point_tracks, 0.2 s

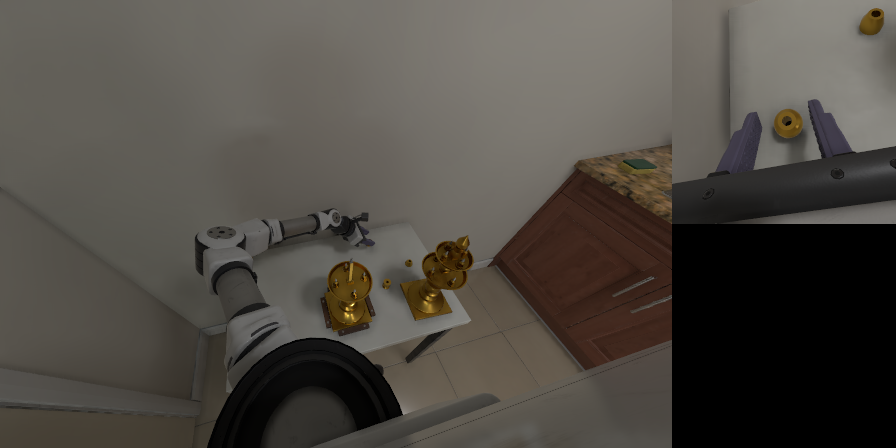R 130 54 892, 69 31 66, 29 71 -64, 48. Base. Head -14 48. Camera 748, 0 -67 -74
0: (348.0, 227.7, 0.814)
1: (364.3, 230.3, 0.914)
2: (370.9, 243.3, 0.871)
base: (0.000, 0.000, 0.000)
head: (-0.249, 0.838)

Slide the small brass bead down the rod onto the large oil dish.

0: (349.4, 231.0, 0.829)
1: (365.3, 233.3, 0.930)
2: (371.8, 246.1, 0.886)
